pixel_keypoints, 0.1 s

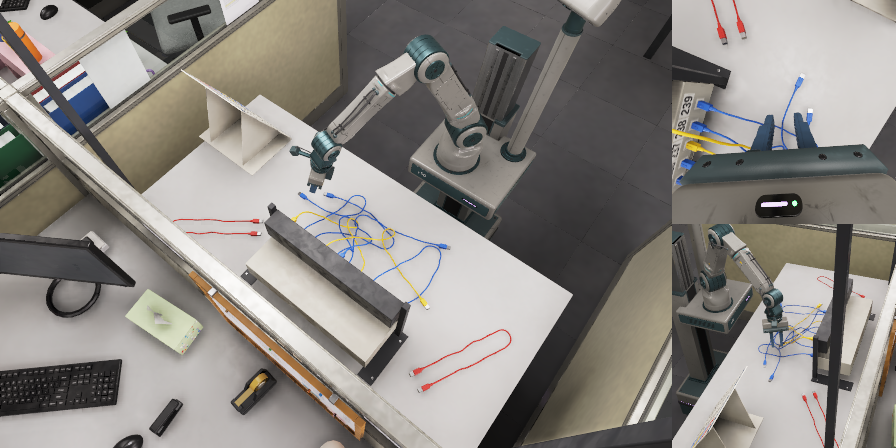R -71 -128 1523, -20 43 88, 21 -86 47, 28. Base. Camera 1431, -4 -48 -88

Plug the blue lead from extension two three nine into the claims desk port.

R477406504470444506476427505
